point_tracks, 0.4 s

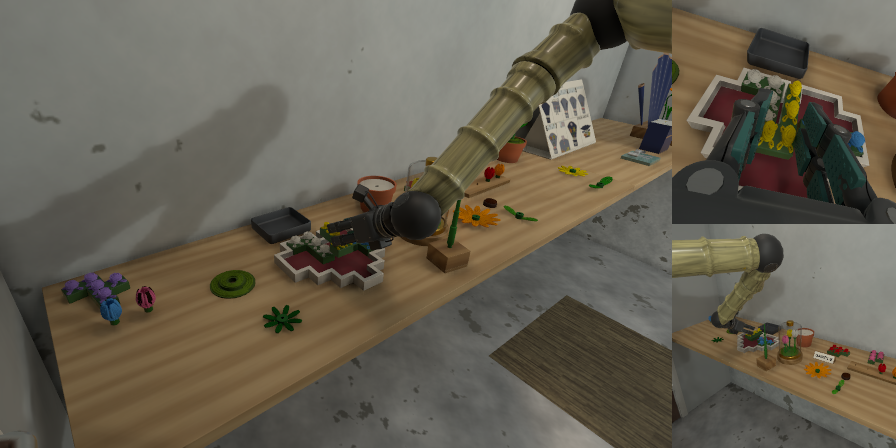R 18 16 894, -53 14 84, 80 -26 54, 35. Base. Camera 555, 3 -87 -49
0: (376.0, 222.9, 0.793)
1: (333.2, 233.7, 0.879)
2: (352.8, 227.0, 0.909)
base: (0.000, 0.000, 0.000)

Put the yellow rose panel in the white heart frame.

0: (375.6, 231.1, 0.802)
1: (333.5, 240.8, 0.888)
2: (352.3, 234.1, 0.917)
